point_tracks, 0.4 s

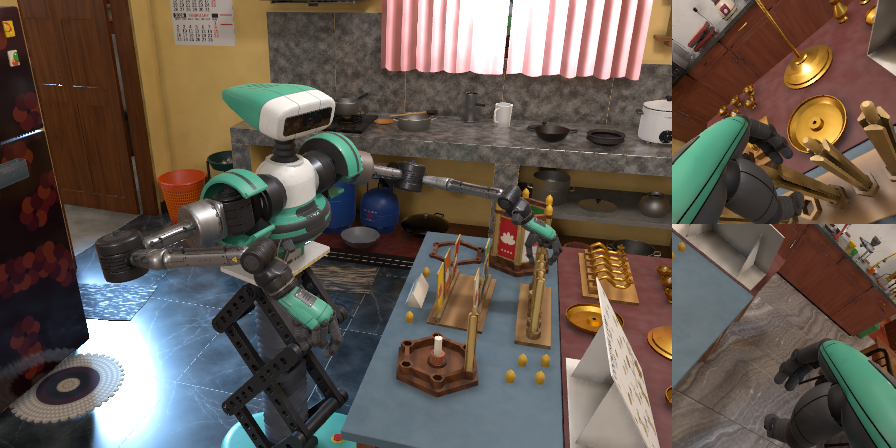R -39 243 1188, 1 92 40, 95 11 -29, 34, tips 15 22 124, 24 71 125, 6 71 125, -10 40 66, -21 39 60. L 626 108 1824, 6 91 42, -97 -4 24, 38, tips 15 -20 124, 23 -73 125, 6 -73 125, -10 -41 66, -22 -39 60. Base. Camera 1031, -2 -92 -40
0: (313.8, 293.1, 1.139)
1: (302.7, 343.2, 1.195)
2: (328.3, 347.9, 1.180)
3: (0.015, 0.022, 0.124)
4: (0.024, 0.071, 0.125)
5: (0.006, 0.071, 0.125)
6: (-0.010, 0.040, 0.066)
7: (-0.021, 0.039, 0.060)
10: (543.7, 222.7, 1.774)
11: (530.4, 257.8, 1.831)
12: (550.4, 258.9, 1.817)
13: (0.015, -0.020, 0.124)
14: (0.023, -0.073, 0.125)
15: (0.006, -0.073, 0.125)
16: (-0.010, -0.041, 0.066)
17: (-0.022, -0.039, 0.060)
base: (0.000, 0.000, 0.000)

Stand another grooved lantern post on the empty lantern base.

0: (313.8, 293.1, 1.139)
1: (302.5, 343.2, 1.195)
2: (328.4, 347.9, 1.180)
7: (-0.021, 0.039, 0.059)
10: (543.6, 222.9, 1.774)
11: (532.6, 258.2, 1.830)
12: (548.0, 259.0, 1.819)
13: (0.016, -0.030, 0.124)
14: (0.021, -0.069, 0.125)
15: (0.004, -0.068, 0.126)
17: (-0.021, -0.039, 0.059)
